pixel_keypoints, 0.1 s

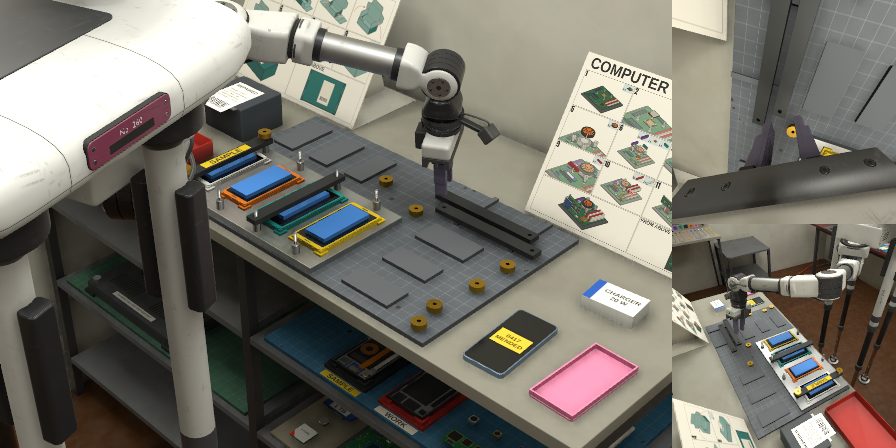R 186 -73 1933, 7 73 68, -30 66 -69, 28. Base. Camera 1929, -2 -84 -54

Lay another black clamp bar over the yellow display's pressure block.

R627357496635424496625451498 B500500500
